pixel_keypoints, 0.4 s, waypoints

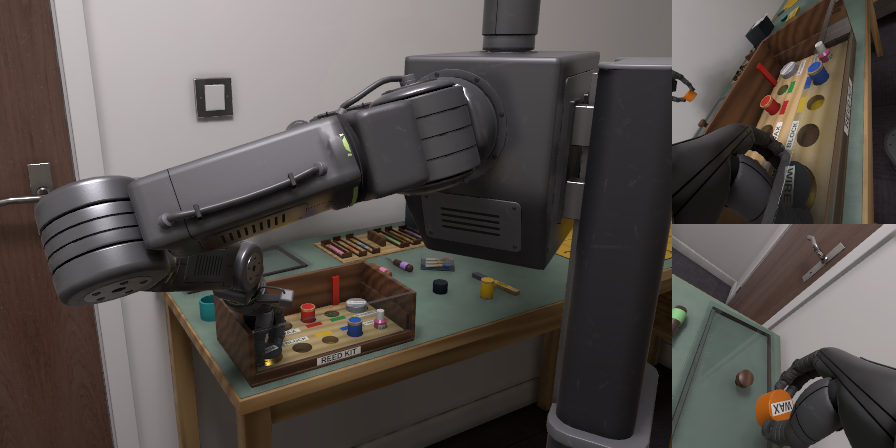R -171 -16 1313, 1 90 44, -100 0 2, 30, tips 13 20 105, 20 61 105, 5 62 105, -9 36 47, -18 35 43. L -108 198 925, -1 96 27, -24 26 -94, 52, tips 13 -7 105, 20 -71 105, 6 -72 105, -9 -36 47, -18 -35 42. Base. Camera 500, 0 -95 -31

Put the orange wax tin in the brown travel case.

R426420445435498450419500443t501510498i499496499m500494499r500499500l500500500 L430579500422702498439669502t498502500i500500500m500500500r500500500l500500500 B500500500
